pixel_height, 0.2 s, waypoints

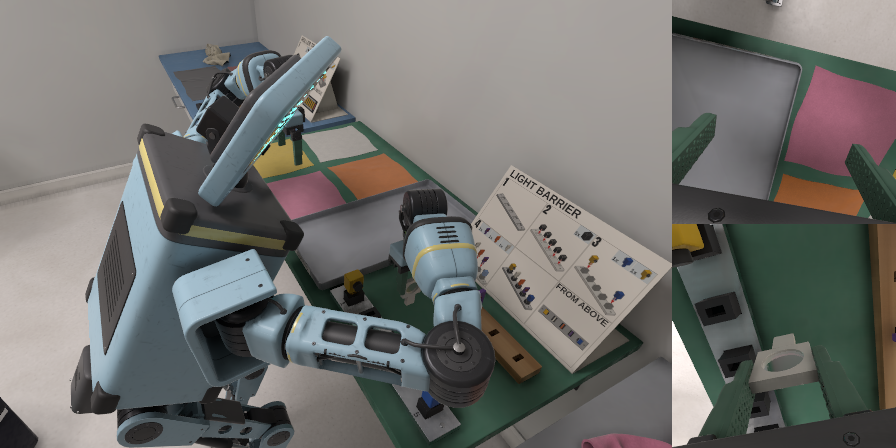R 165 683 647, -1 100 -2, 90 1 44, 47. L -127 546 1008, 1 100 0, -45 0 90, 110. Base. Camera 830, 0 62 78, 100 0 0

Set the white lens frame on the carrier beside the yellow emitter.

R396281144500500500494 L289150284 B500500500
